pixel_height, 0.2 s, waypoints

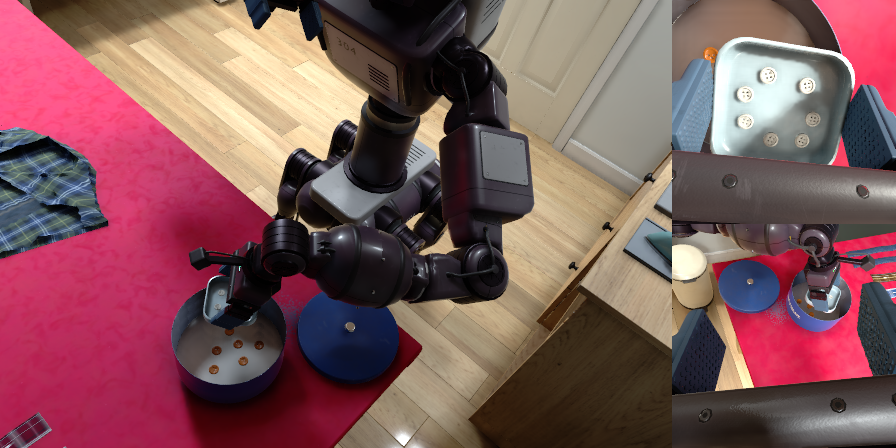R -10 466 793, 33 36 -87, -81 -36 -45, 94. L -70 793 472, -50 87 0, 0 0 100, 89. Camera 929, 11 77 63, 99 -14 0

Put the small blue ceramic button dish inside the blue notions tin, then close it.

R287021463 L224312133499494500488
